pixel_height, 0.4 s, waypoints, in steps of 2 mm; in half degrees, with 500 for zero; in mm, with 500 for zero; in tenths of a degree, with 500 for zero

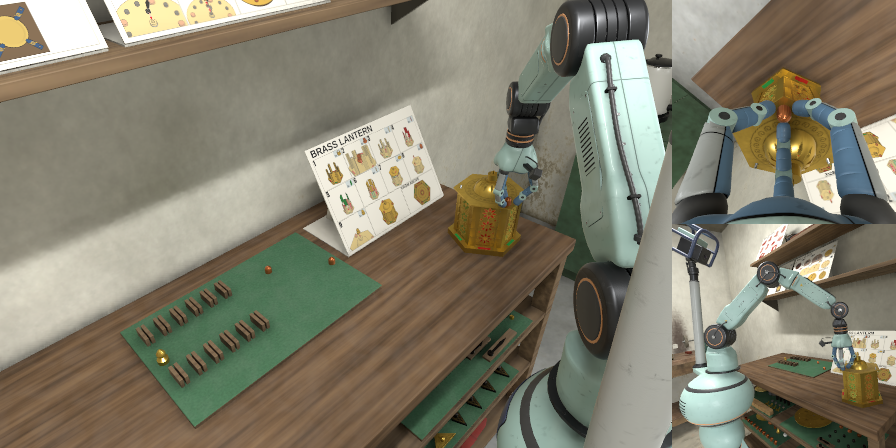R 393 620 970, 0 100 0, -93 0 36, 24, tips 0 -20 146, 17 10 146, -17 9 147. Base. Camera 1587, -3 57 82, 100 5 0

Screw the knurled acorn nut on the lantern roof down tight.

R507198483500393499498t500502500i498499500m502499500 B500500500
